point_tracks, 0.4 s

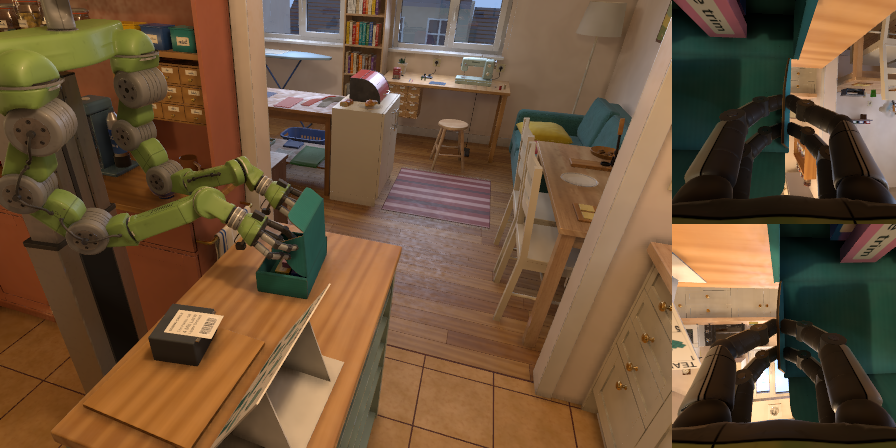R -122 68 1149, 86 50 12, 18 -50 85, 0, tips 19 -11 144, 18 2 144, -18 4 144, -18 -8 147. L -81 -32 1319, 85 51 8, 22 -49 85, 0, tips 19 7 144, 18 -5 145, -18 -3 144, -18 9 145. Base. Camera 808, 3 -86 -51
0: (250.8, 226.1, 1.135)
1: (288.9, 250.2, 1.141)
2: (290.9, 246.1, 1.158)
3: (0.019, -0.011, 0.144)
4: (0.018, 0.002, 0.144)
5: (-0.018, 0.004, 0.144)
6: (-0.018, -0.008, 0.147)
10: (275.6, 192.5, 1.310)
11: (309.9, 211.1, 1.328)
12: (308.2, 214.1, 1.311)
13: (0.019, 0.007, 0.144)
14: (0.018, -0.005, 0.145)
15: (-0.018, -0.003, 0.144)
16: (-0.018, 0.009, 0.145)
base: (0.000, 0.000, 0.000)

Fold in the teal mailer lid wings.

0: (247.9, 232.3, 1.108)
1: (289.1, 252.2, 1.134)
2: (289.5, 248.1, 1.151)
3: (0.019, -0.004, 0.141)
4: (0.018, -0.008, 0.139)
5: (-0.018, -0.004, 0.140)
6: (-0.018, 0.006, 0.141)
10: (279.9, 188.5, 1.335)
11: (311.3, 210.5, 1.335)
12: (308.3, 213.3, 1.320)
13: (0.019, 0.001, 0.141)
14: (0.018, 0.006, 0.140)
15: (-0.018, 0.005, 0.140)
16: (-0.018, -0.004, 0.140)
